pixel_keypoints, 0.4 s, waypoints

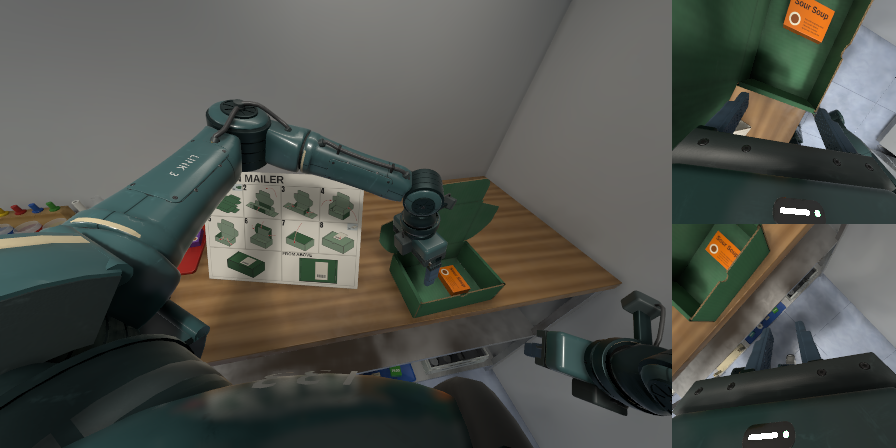R 348 217 377, 16 39 91, 93 26 -28, 32. L 181 89 526, 18 67 72, 37 63 -69, 93. Base. Head 28 42. Camera 556, 0 -74 -67

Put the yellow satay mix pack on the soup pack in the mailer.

R776714499 L511507450531588462502536457 B500500500 E500500
